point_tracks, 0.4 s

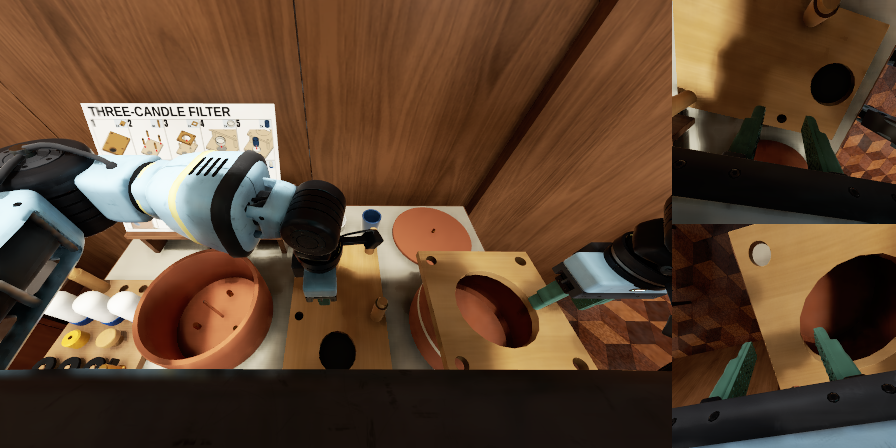R 378 131 378, 0 63 78, -100 -1 1, 65. L -22 123 437, 2 63 78, 3 78 -63, 42. Base. Head 0 51. Camera 557, 0 -63 -78
0: (632.3, 266.4, 0.285)
1: (584.6, 300.8, 0.377)
2: (534.0, 300.4, 0.378)
10: (319.1, 254.3, 0.344)
11: (323.4, 302.0, 0.418)
12: (323.6, 271.7, 0.457)
base: (0.000, 0.000, 0.000)
head: (0.002, 0.888)

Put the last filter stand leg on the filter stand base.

0: (632.2, 266.5, 0.285)
1: (584.7, 300.9, 0.377)
2: (534.1, 300.5, 0.378)
10: (253.7, 246.6, 0.344)
11: (269.4, 295.6, 0.418)
12: (274.4, 265.9, 0.457)
